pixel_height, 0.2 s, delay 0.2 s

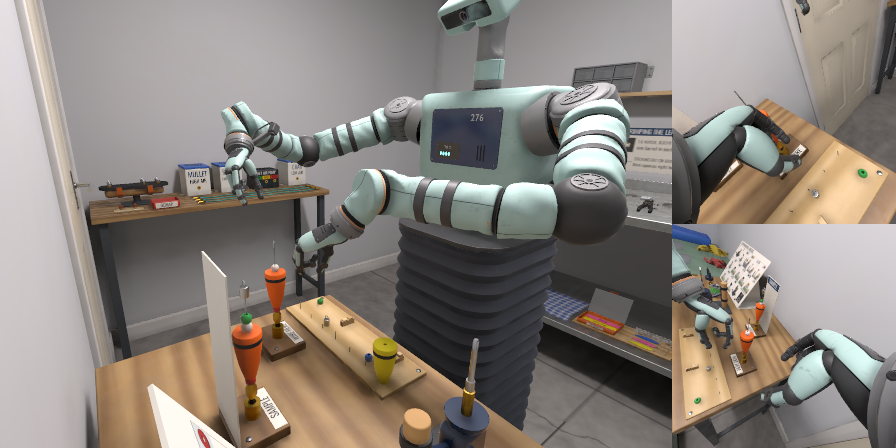R -178 159 738, 39 91 -15, -35 0 -94, 32, tips 13 9 105, 13 70 106, 5 36 62. L -46 275 626, -11 93 34, 95 0 30, 11, tips 12 -23 104, 12 -57 105, 5 -36 61. Base. Camera 407, 0 28 96, 100 -1 0

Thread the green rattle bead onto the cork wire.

R251197248500500500501t500499500m500500500 L320280079501496500501t500499500i500500500m500499501 B500500500
